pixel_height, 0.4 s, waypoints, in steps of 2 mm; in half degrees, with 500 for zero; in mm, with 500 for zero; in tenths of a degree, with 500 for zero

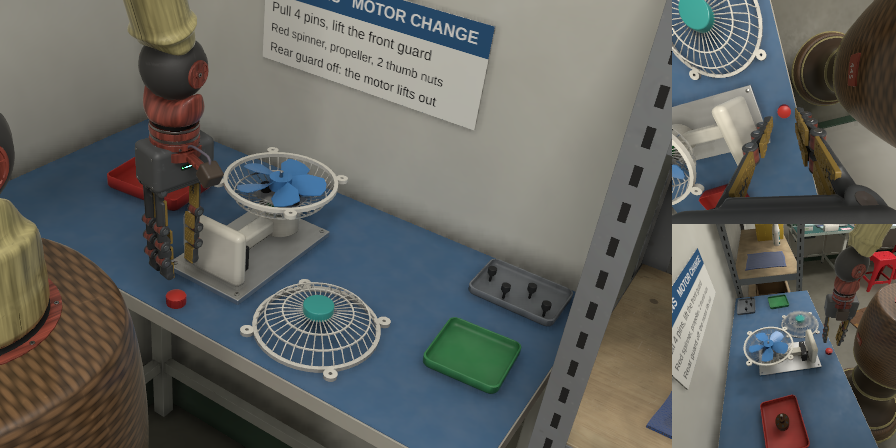R -161 677 944, 0 100 0, -72 0 -69, 36. Base. Camera 1565, 5 54 84, 100 -9 0

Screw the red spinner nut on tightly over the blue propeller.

R176289412500500500500 B500500500
